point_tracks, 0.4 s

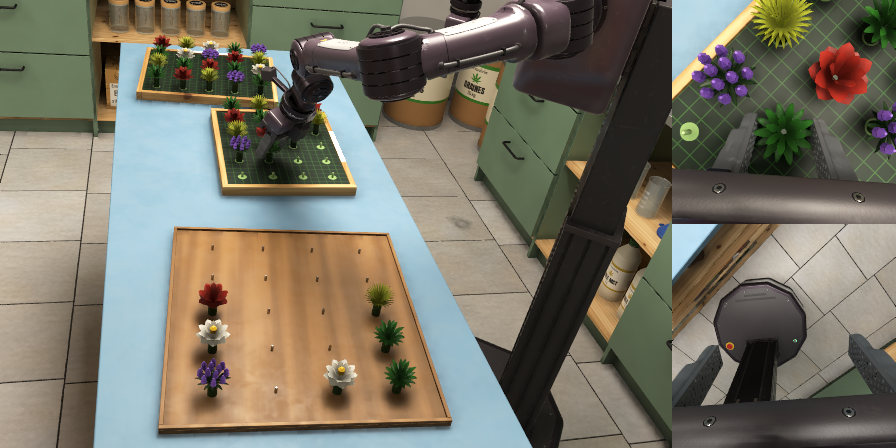R 267 -373 1594, -14 81 57, 42 -48 77, 110. L -140 -161 1461, -46 54 70, 62 -38 69, 45. Base. Camera 780, 14 -81 -57
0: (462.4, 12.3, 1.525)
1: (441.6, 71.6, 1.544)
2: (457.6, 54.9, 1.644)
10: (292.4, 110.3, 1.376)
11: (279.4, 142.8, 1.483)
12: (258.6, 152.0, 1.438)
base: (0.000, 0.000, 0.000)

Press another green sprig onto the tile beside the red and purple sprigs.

0: (462.8, 12.3, 1.525)
1: (442.0, 71.6, 1.543)
2: (457.9, 54.9, 1.644)
10: (292.3, 108.4, 1.374)
11: (281.4, 140.2, 1.485)
12: (256.4, 151.3, 1.431)
